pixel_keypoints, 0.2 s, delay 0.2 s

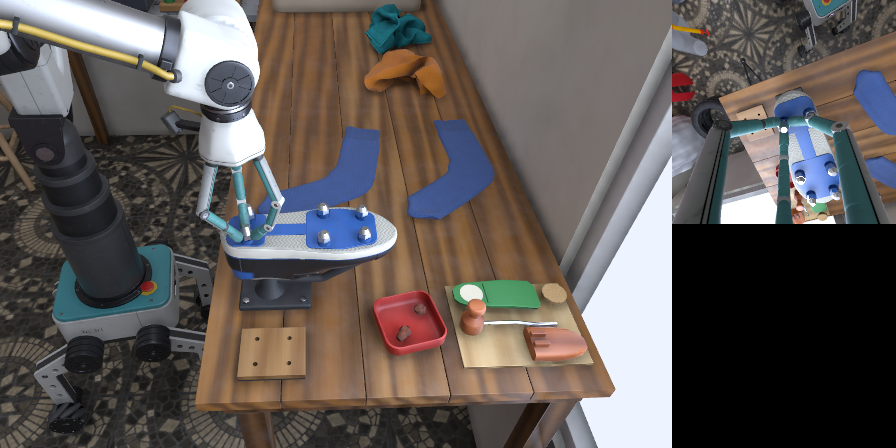R -132 10 763, -1 72 70, 73 -47 49, 12, tips 0 -12 198, 11 6 199, -11 6 199. Base. Camera 710, 1 -72 -70

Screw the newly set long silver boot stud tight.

R398405493403517487413491500t500498500i501501500m499501500 B500500500
